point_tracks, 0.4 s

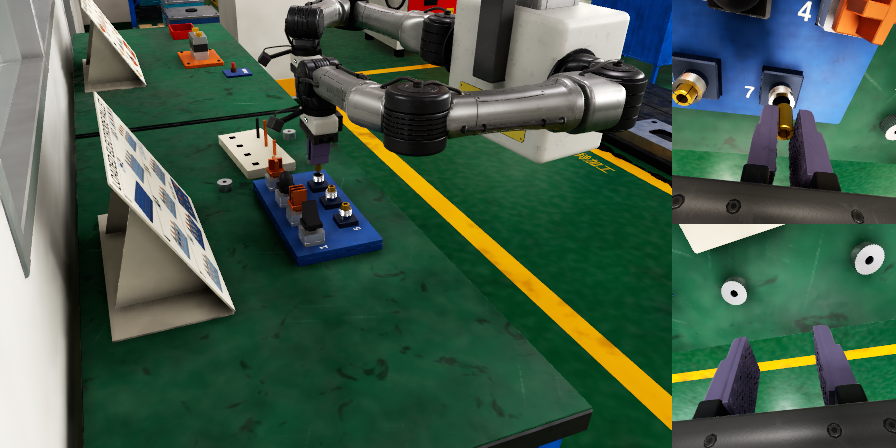R -70 -313 1485, -1 86 51, -36 -48 80, 46. L -38 -145 1295, -3 83 55, -35 -53 77, 14. Base. Camera 630, 0 -86 -51
0: (305.1, 44.8, 1.424)
1: (310.5, 98.7, 1.459)
2: (301.9, 90.5, 1.512)
10: (317.9, 101.7, 1.229)
11: (314.5, 151.4, 1.308)
12: (319.7, 158.3, 1.282)
base: (0.000, 0.000, 0.000)

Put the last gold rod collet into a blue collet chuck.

0: (305.3, 45.0, 1.424)
1: (310.6, 98.9, 1.459)
2: (302.0, 90.6, 1.511)
10: (319.3, 108.3, 1.224)
11: (315.6, 156.6, 1.305)
12: (318.7, 161.5, 1.290)
